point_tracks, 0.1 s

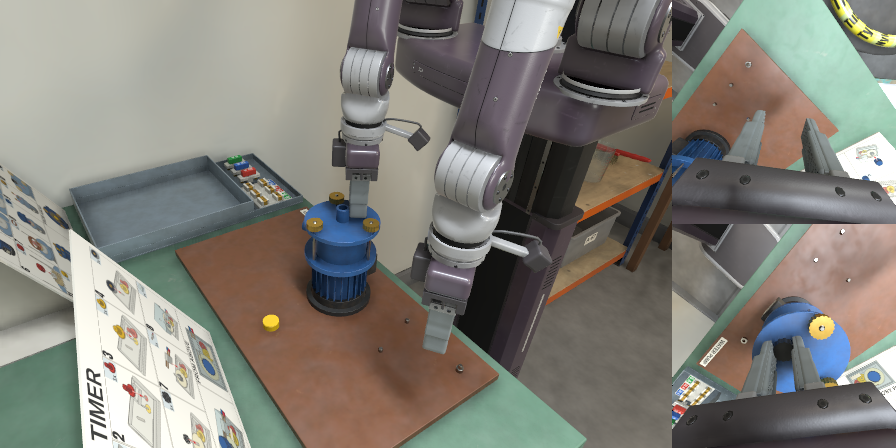R 37 -32 814, -3 82 57, -1 57 -82, 23. L 134 133 624, -4 82 57, -35 52 -78, 46. Base. Camera 639, 3 -82 -57
0: (361.4, 138.3, 0.746)
1: (356.4, 197.4, 0.832)
2: (357.1, 211.0, 0.797)
10: (454.8, 252.6, 0.556)
11: (433.6, 344.2, 0.599)
12: (442.9, 309.0, 0.650)
base: (0.000, 0.000, 0.000)

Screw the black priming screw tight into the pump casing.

0: (362.3, 138.1, 0.746)
1: (355.7, 194.9, 0.838)
2: (359.7, 213.3, 0.791)
10: (455.1, 252.4, 0.556)
11: (433.9, 344.1, 0.599)
12: (443.2, 308.9, 0.650)
